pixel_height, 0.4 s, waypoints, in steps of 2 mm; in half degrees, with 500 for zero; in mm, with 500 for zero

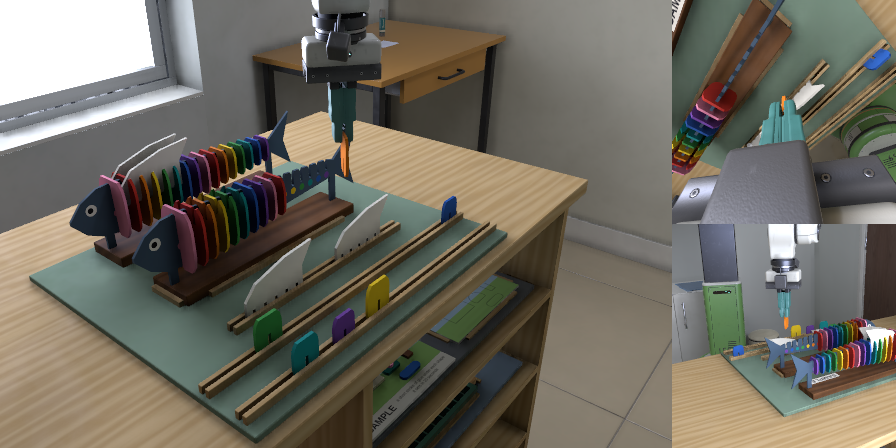R 3 293 805, 0 100 0, 99 0 15, 3. Camera 1259, -1 48 88, 100 2 0

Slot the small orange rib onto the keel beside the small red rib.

R285126485501449500497
